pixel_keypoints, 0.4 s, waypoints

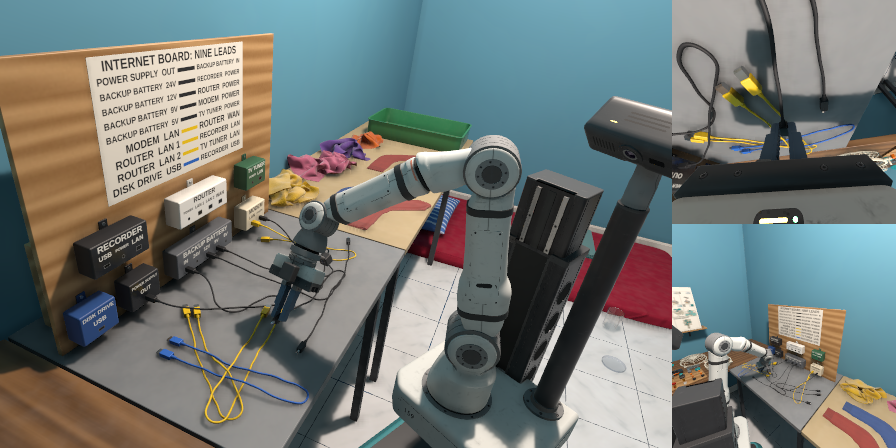R -121 196 978, -38 92 -2, 82 33 -46, 11. Base. Camera 1457, 10 -88 -47

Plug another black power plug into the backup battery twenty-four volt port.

R449532521419591545421598544 B500500500
